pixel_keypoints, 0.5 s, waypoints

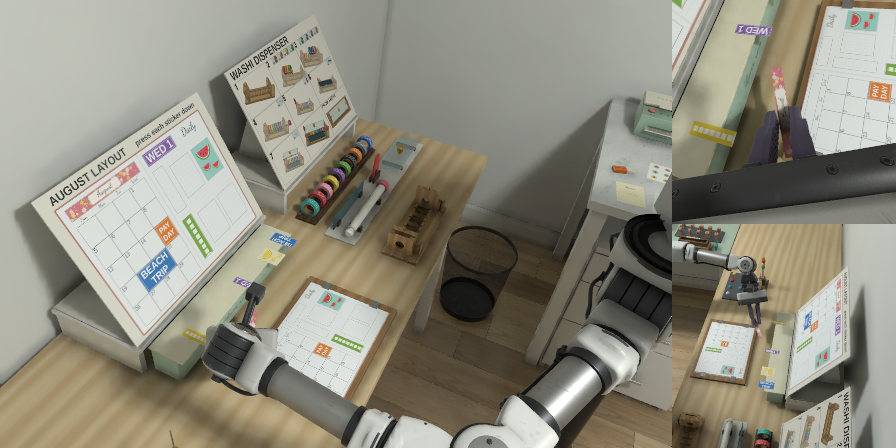R -155 202 1026, -4 11 99, 100 6 3, 14. Camera 908, 7 -76 -65

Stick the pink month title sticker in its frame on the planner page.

R402680528418672525433679518
